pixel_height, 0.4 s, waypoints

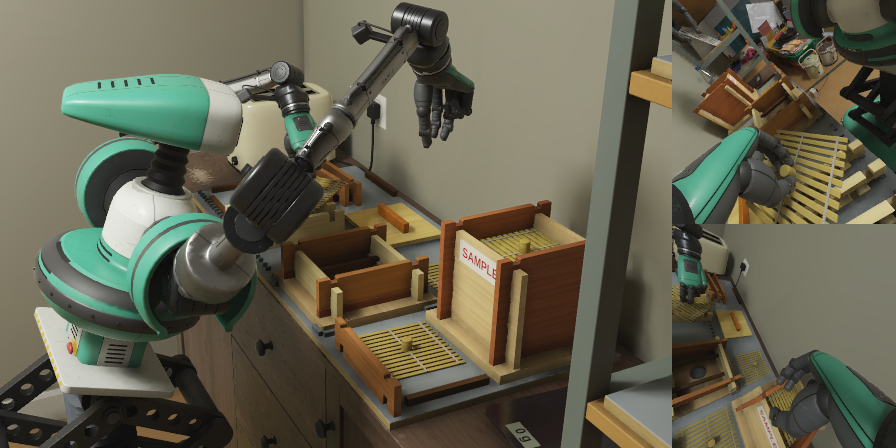R 153 463 1373, -1 100 0, 49 0 87, 31, tips 15 24 124, 24 70 125, 6 69 125, -10 40 66, -21 39 59. L -76 692 1753, -1 100 1, -40 -1 92, 10, tips 15 -34 124, 24 -59 125, 6 -59 125, -10 -43 56, -22 -42 51. Base. Camera 842, 0 41 91, 100 0 0

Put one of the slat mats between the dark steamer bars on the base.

R432133380500500500501t500500500i500499500m500500500r500500499l500500500 L319196153499533499490t501485495i498508498m500506498r500500500l501502502 B500500500
